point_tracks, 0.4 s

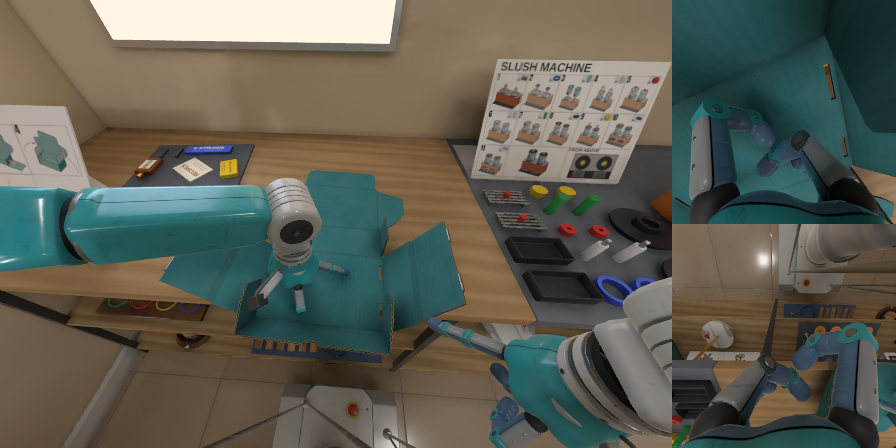R 200 200 268, -1 64 77, -68 -57 46, 62, tips 0 23 85, 20 0 91, 0 99 106, -20 0 91. L -81 128 450, -10 67 74, -95 14 -26, 68, tips 0 -23 85, 19 0 91, 0 -105 99, -19 0 91. Base. Head 4 49. Camera 1222, 0 -65 -76
0: (590.8, 380.6, 0.176)
1: (539.6, 424.2, 0.249)
2: (469.0, 361.0, 0.287)
3: (0.000, 0.023, 0.085)
4: (0.020, 0.000, 0.091)
5: (0.000, 0.099, 0.106)
6: (-0.020, 0.000, 0.091)
10: (292.4, 252.5, 0.362)
11: (272.3, 291.4, 0.439)
12: (316.2, 281.8, 0.462)
13: (0.000, -0.023, 0.085)
14: (0.019, 0.000, 0.091)
15: (0.000, -0.105, 0.099)
16: (-0.019, 0.000, 0.091)
base: (0.000, 0.000, 0.000)
head: (0.067, 0.858)

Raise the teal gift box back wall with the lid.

0: (642.9, 333.7, 0.145)
1: (578.2, 394.1, 0.219)
2: (485.7, 344.6, 0.250)
3: (0.000, 0.024, 0.085)
5: (0.000, 0.100, 0.105)
10: (296.0, 254.7, 0.369)
11: (275.2, 292.3, 0.443)
12: (311.0, 285.6, 0.466)
13: (0.000, -0.024, 0.086)
15: (0.000, -0.093, 0.111)
16: (-0.019, 0.000, 0.090)
head: (0.069, 0.856)
